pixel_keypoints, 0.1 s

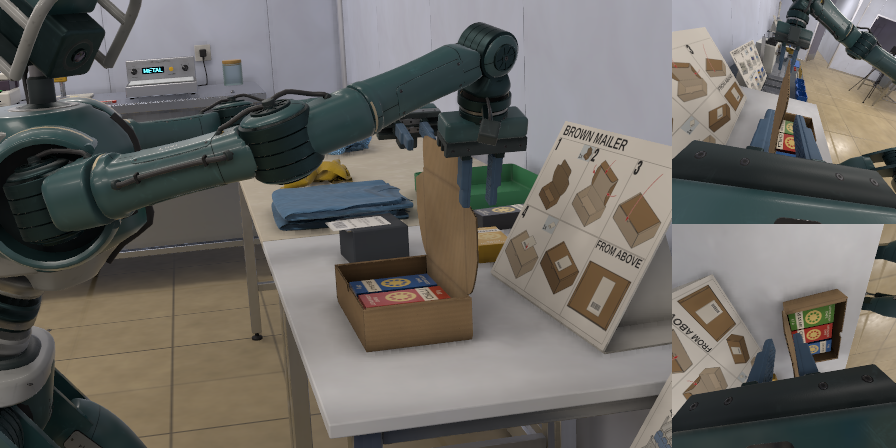R 196 -38 1313, 2 87 49, -98 10 -14, 27. L 141 -138 1597, 17 45 -88, -99 8 -15, 27. Base. Camera 1302, -7 -97 -23

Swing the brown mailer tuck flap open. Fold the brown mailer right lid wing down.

R644356504654474504625478504 L568345491572384491597381490
